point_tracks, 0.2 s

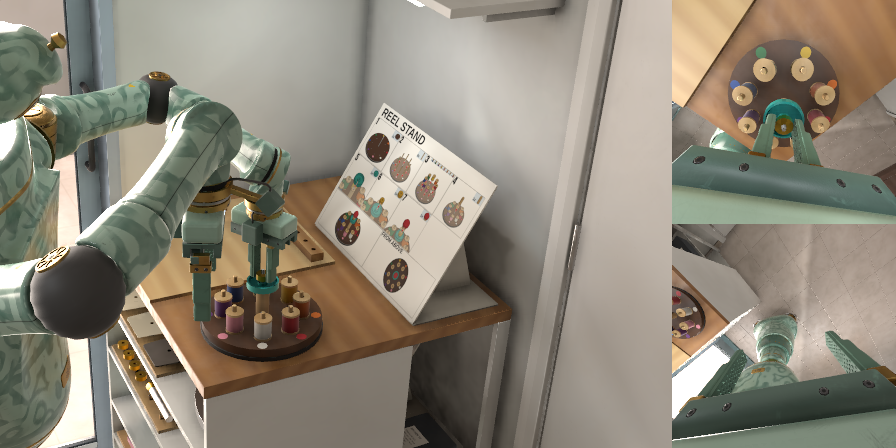R -168 79 1354, -5 88 47, 5 48 -88, 110. L -130 85 1877, -5 88 47, 85 29 -45, 24. Base. Camera 1086, 5 -88 -47
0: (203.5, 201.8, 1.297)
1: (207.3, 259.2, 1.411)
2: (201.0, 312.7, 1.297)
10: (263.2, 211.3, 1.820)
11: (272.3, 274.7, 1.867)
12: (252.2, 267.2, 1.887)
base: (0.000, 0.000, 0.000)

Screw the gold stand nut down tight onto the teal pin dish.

0: (203.6, 201.7, 1.297)
1: (207.4, 259.1, 1.411)
2: (201.0, 312.6, 1.297)
10: (263.5, 211.5, 1.821)
11: (267.1, 272.9, 1.873)
12: (257.9, 269.4, 1.882)
